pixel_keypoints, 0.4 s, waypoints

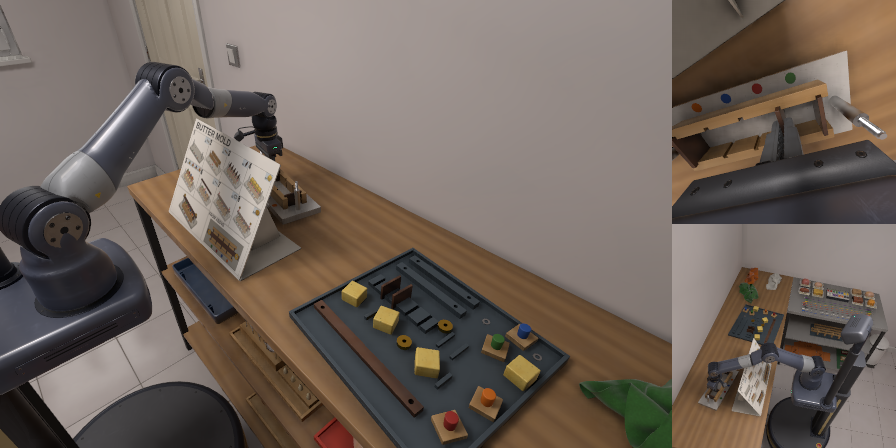R -212 -174 1275, 4 81 58, -52 -48 71, 5. Base. Camera 649, 0 -82 -57

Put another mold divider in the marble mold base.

R431374504437425506435422501 B500500500
